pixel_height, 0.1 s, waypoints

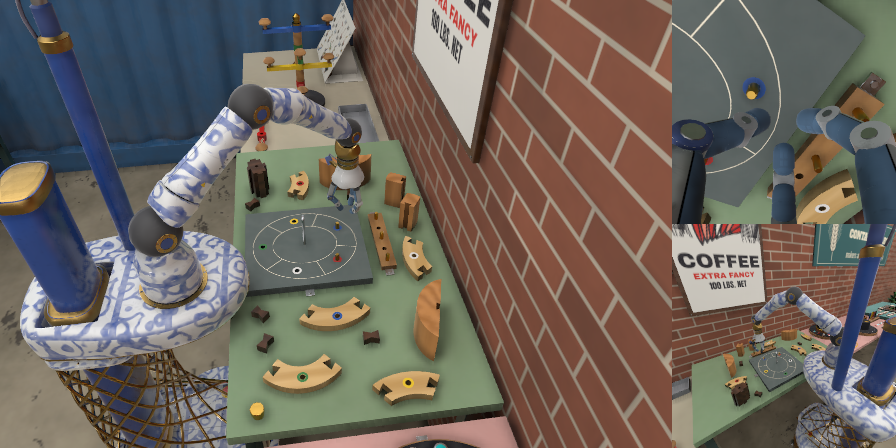R 20 967 1161, 0 100 0, 99 0 12, 25, tips 0 -21 147, 17 10 147, -18 10 146. Base. Camera 1068, -1 67 74, 100 2 0

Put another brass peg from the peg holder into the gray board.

R371200094500499500501t500500500i499499499m500500500 B500500500
